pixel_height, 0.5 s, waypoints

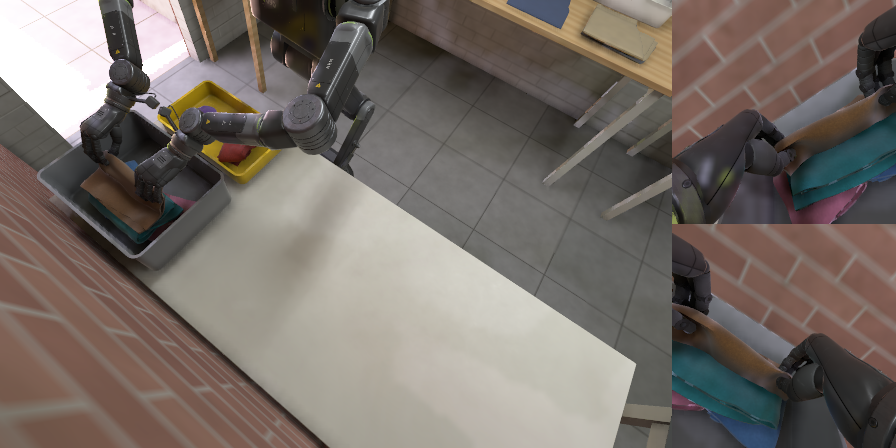R -561 763 532, -15 88 -44, -50 -45 -74, 4, tips 12 40 123, 17 59 126, 3 60 127, -12 54 122, -27 53 110. L -431 764 435, -37 89 -27, 56 45 70, 2, tips 22 -42 123, 16 -62 126, 3 -57 125, -12 -51 120, -27 -54 109. Base. Camera 892, 6 90 42, 100 -7 0

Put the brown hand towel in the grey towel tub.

R119161101509500495496t507533483i502479491m501487494r501494497l500500500 L159192102508500495498t498472485i504524490m502508496r500500500l500501500 B500500500
